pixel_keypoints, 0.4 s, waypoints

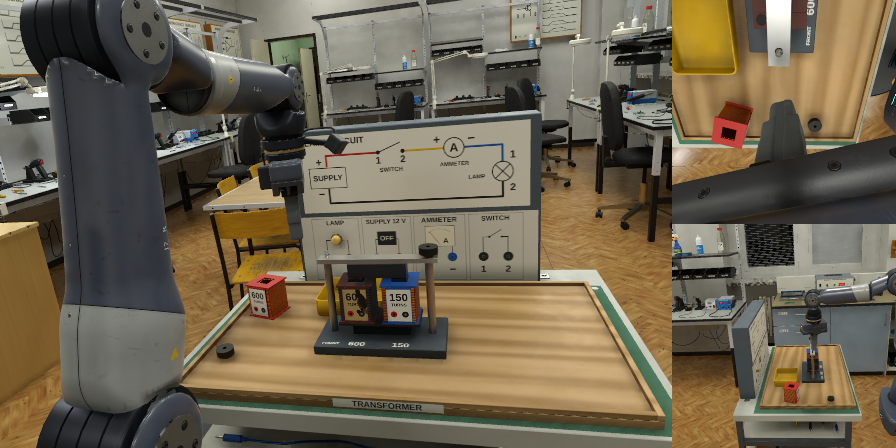R -65 12 812, 11 95 28, 6 27 -96, 0. Camera 1294, -10 -96 -27

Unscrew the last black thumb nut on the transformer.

R449399500460501523459516475
